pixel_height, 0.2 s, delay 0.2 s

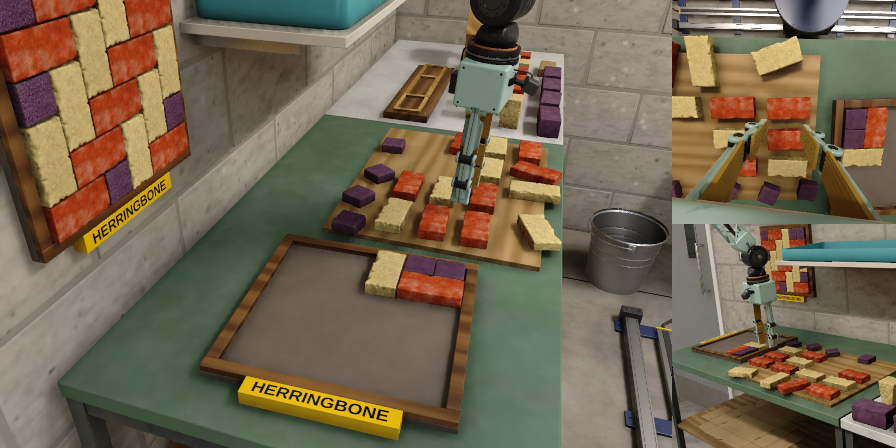R 254 508 990, -5 100 1, -43 -1 -90, 66. Base. Camera 622, 0 52 85, 100 -1 0

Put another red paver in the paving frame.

R494166114500509497500
